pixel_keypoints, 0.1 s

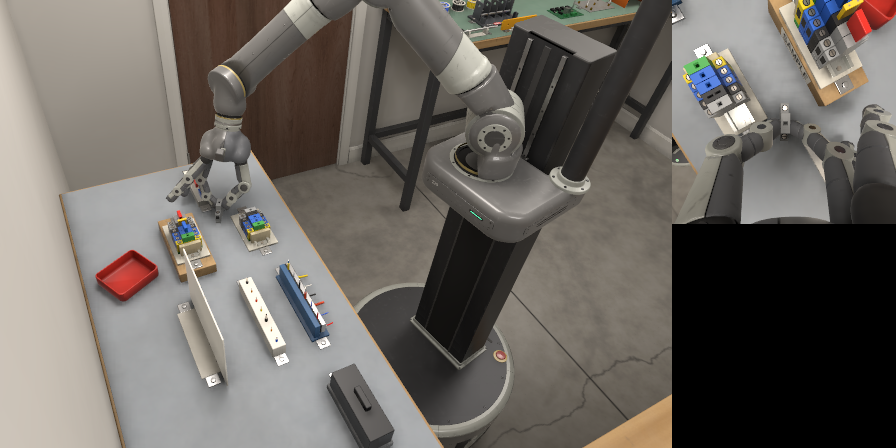R -274 -57 1299, -17 91 38, -99 -16 -5, 4, tips 0 -14 174, 30 108 170, 0 14 177, -30 95 176. Camera 1831, 9 -71 -70

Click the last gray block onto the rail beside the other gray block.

R389390500389464500382461501t500507497i500501499m500486495r500500500
